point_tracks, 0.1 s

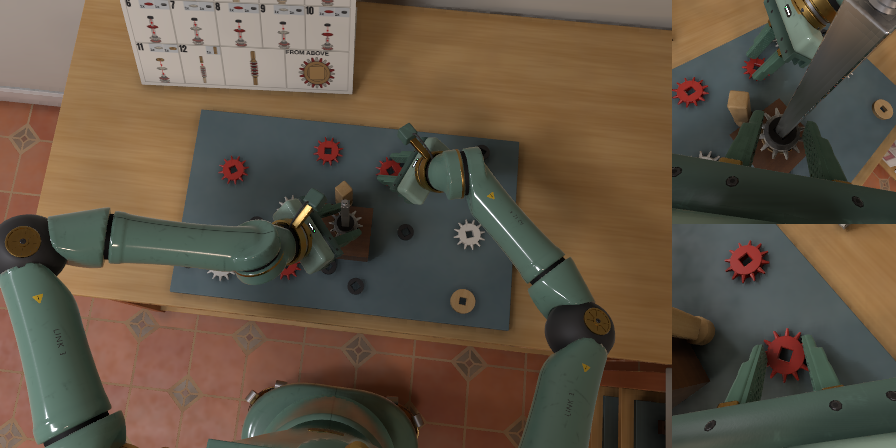R 103 -103 1141, -46 -11 88, 51 -84 16, 39. L 14 -3 1020, 61 -21 76, 53 82 -21, 43. Base. Camera 1125, -2 -22 -98
0: (428.6, 170.3, 1.036)
1: (382.3, 180.9, 1.136)
2: (398.0, 154.9, 1.146)
10: (296.1, 237.1, 0.928)
11: (353.7, 236.6, 1.013)
12: (333.5, 205.7, 1.026)
base: (0.000, 0.000, 0.000)

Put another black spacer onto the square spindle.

0: (430.1, 167.5, 1.015)
1: (388.6, 168.6, 1.120)
2: (394.3, 159.8, 1.123)
10: (283.6, 242.0, 0.916)
11: (342.9, 241.0, 1.001)
12: (322.6, 209.7, 1.014)
